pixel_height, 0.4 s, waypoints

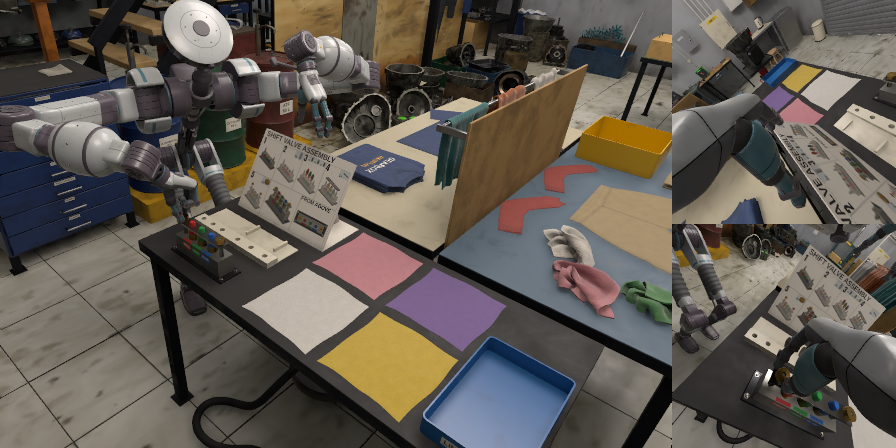R -426 806 1296, 0 100 0, 65 0 76, 2, tips 8 42 154, 37 73 155, 9 55 87. L -50 598 1546, 0 100 0, -54 0 84, 119, tips 22 14 152, 30 -130 154, 6 -130 154. Base. Camera 941, 3 53 85, 100 -5 0

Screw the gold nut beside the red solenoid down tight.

R182213135500500500506t500496500i502507500m500500499 L310124344 B500500500
